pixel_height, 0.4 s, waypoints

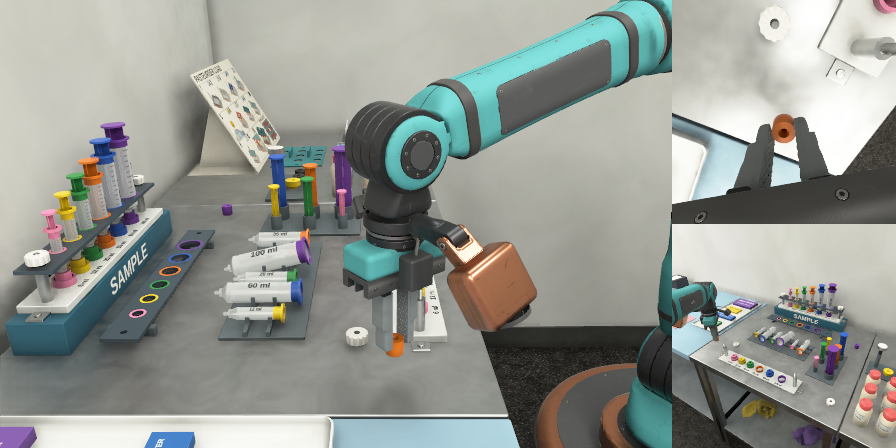R 53 367 587, -1 100 0, 82 1 58, 21. Camera 430, -1 36 93, 100 4 0

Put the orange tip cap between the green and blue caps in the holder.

R401252123500500500479
